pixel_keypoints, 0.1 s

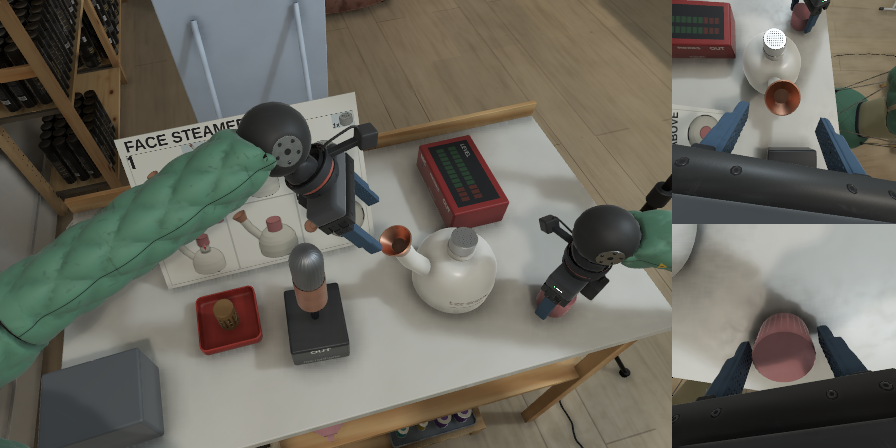R 402 135 866, 3 57 82, 76 -54 35, 74. L 52 -4 701, 60 46 65, 0 82 -58, 76. Base. Camera 824, -3 -57 -82

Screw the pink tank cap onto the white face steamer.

R743560501709622509727596493 L483431500 B500500500
